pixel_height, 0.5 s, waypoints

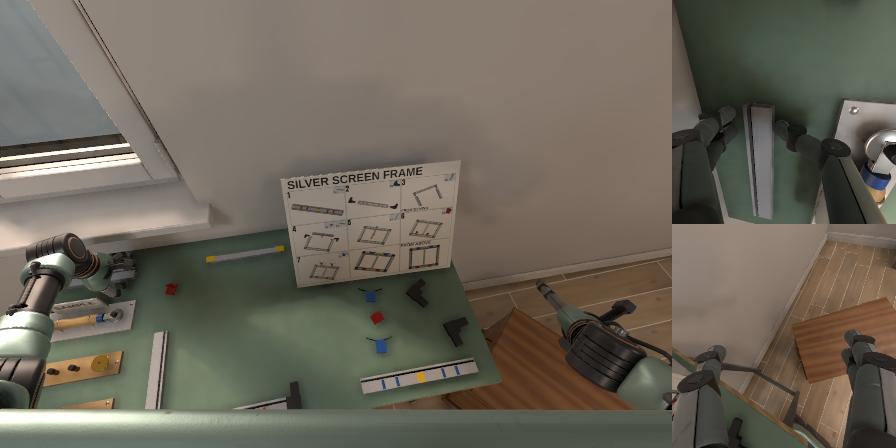R 484 648 213, 46 73 50, 63 13 -77, 126, tips 0 -75 146, 12 74 147, -12 74 147. L -562 791 343, -3 99 16, 16 16 -97, 40, tips 0 -3 139, 12 -60 146, -12 -61 147. Base. Head 0 56. Camera 801, 0 83 56, 100 0 0

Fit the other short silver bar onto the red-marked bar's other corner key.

R571313153t500500500i500500500m500500500 L124283008500500500490t500509504i500521501m500521501 B500500500
